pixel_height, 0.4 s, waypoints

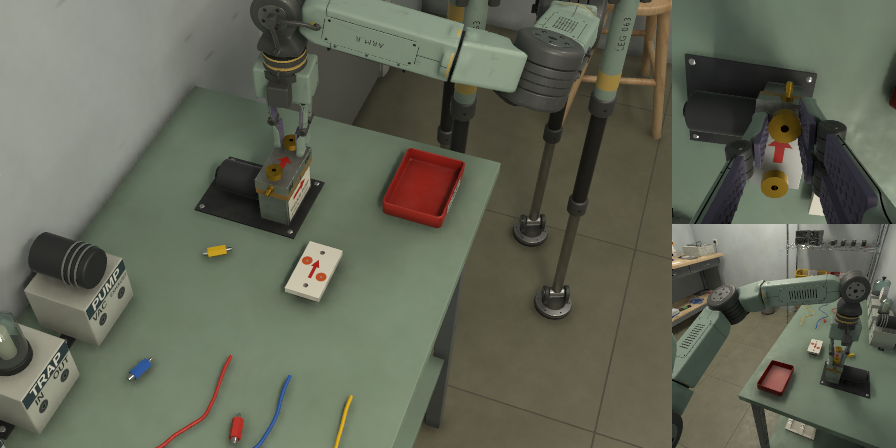R -86 938 1004, 0 100 0, 97 0 -23, 24. Base. Camera 1057, -1 75 66, 100 2 0

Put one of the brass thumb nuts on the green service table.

R290136120500387499496 B500500500
